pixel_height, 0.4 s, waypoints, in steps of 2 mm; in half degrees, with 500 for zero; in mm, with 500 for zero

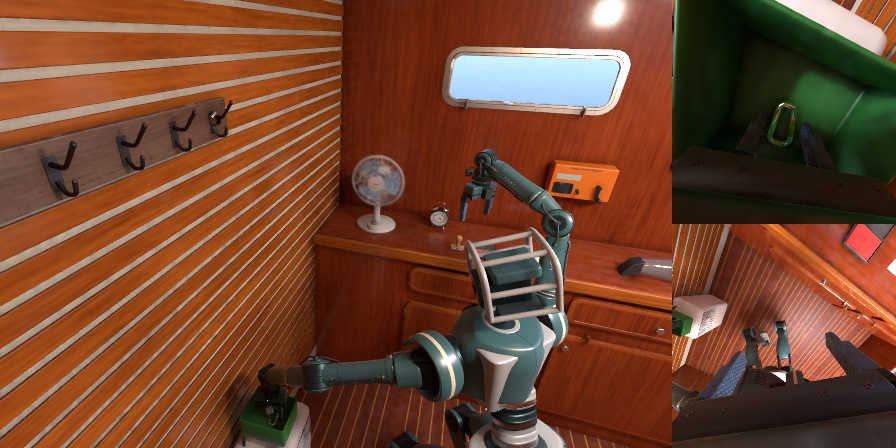R 517 577 1210, 0 100 0, 90 0 44, 110. L -219 1269 895, 0 100 -2, -99 0 10, 47. Camera 1801, 1 46 89, 100 -1 0

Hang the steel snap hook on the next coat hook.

L272415260500500500500
